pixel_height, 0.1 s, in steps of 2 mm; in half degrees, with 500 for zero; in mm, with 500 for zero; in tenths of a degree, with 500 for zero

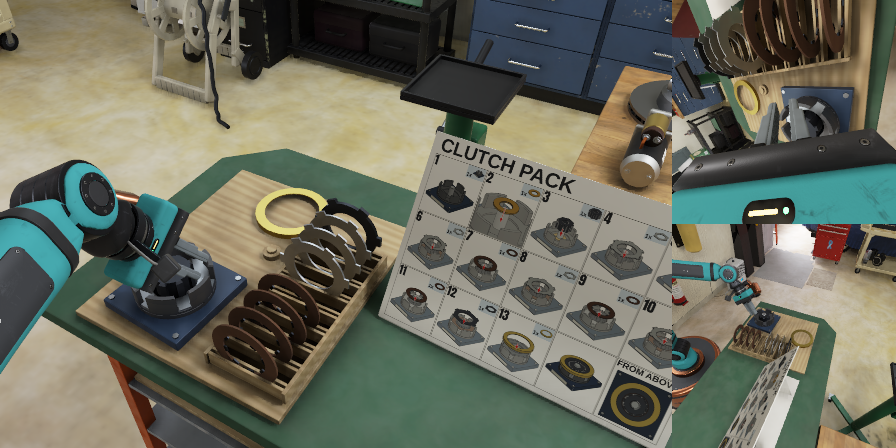R -202 579 587, 40 81 43, -39 57 -72, 15. Base. Camera 1629, -1 65 76, 100 1 0

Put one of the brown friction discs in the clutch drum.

R221257529476502511500
